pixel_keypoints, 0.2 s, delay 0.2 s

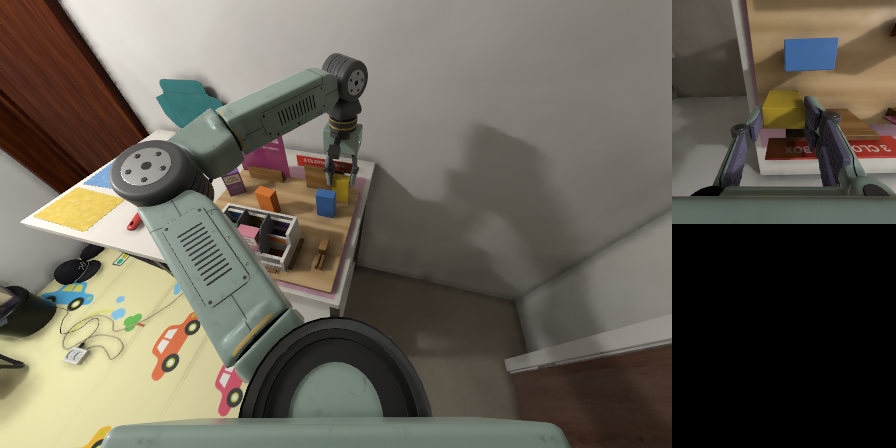R 16 -129 625, 0 63 77, -96 -22 18, 49. Base. Camera 502, 0 -63 -78

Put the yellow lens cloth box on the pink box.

R506326395517401412494396410 B500500500
